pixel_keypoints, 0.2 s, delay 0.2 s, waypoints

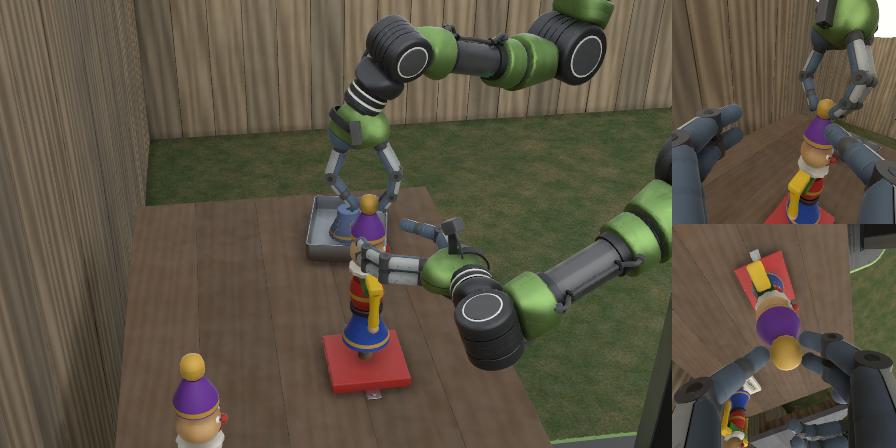R 48 -36 1342, 13 93 36, 98 -7 -16, 28, tips 0 -22 144, 12 22 146, -12 23 146. L 72 21 1242, -72 -36 59, 69 -37 62, 75, tips 0 47 145, 12 -46 147, -12 -46 147. Base. Camera 991, 0 -85 -52

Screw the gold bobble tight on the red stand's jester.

R514353495516469493541458506t500502501i500496500m500496500 L618572500573502501527543499t500501500i500499500m500500500 B500500500
